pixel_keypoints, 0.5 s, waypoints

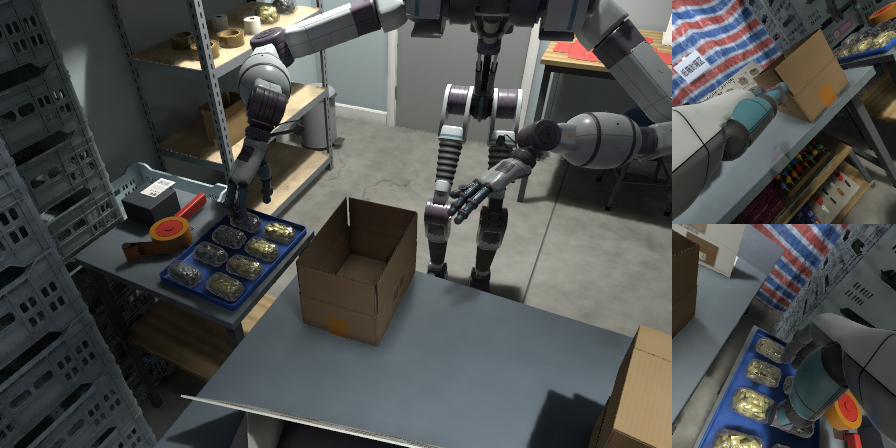R -207 -45 1286, 5 78 62, -57 53 -63, 69, tips 21 13 154, 30 103 155, 6 103 154. L 373 -12 1302, -19 91 38, 74 -12 66, 35, tips 74 -128 92, 38 -177 120, 6 -189 126. Base. Camera 913, -5 -79 -62

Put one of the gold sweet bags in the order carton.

R416462555432505548413529555t500507500i500494500m500494500 L657426500647490498638493502t499500500i500500500m500500500 B500500500
